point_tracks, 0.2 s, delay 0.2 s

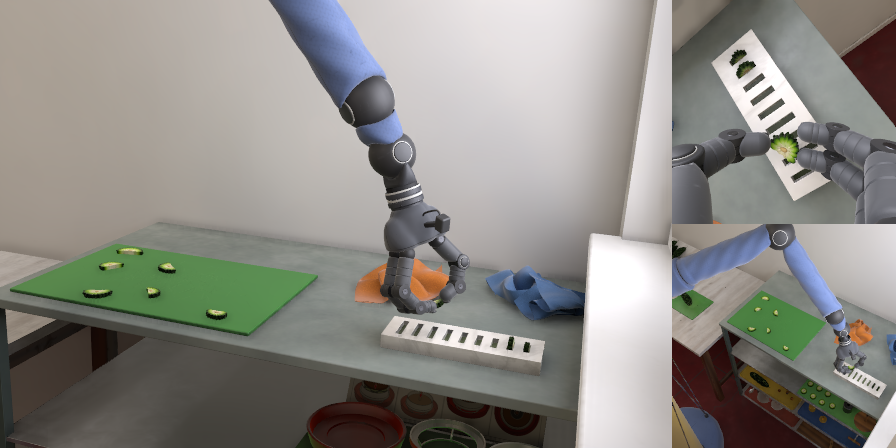R 168 137 1242, 29 95 13, -82 32 -47, 27, tips 0 -25 158, 15 23 159, -15 25 160. Base. Camera 515, 5 -97 -26
0: (415.7, 236.8, 1.227)
1: (446.2, 299.9, 1.253)
2: (425.0, 310.2, 1.231)
3: (0.000, -0.025, 0.158)
4: (0.015, 0.023, 0.159)
5: (-0.015, 0.025, 0.160)
base: (0.000, 0.000, 0.000)

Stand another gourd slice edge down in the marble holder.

0: (413.0, 239.3, 1.229)
1: (451.0, 298.9, 1.251)
2: (433.9, 310.8, 1.224)
3: (0.000, -0.025, 0.157)
5: (-0.015, 0.024, 0.159)
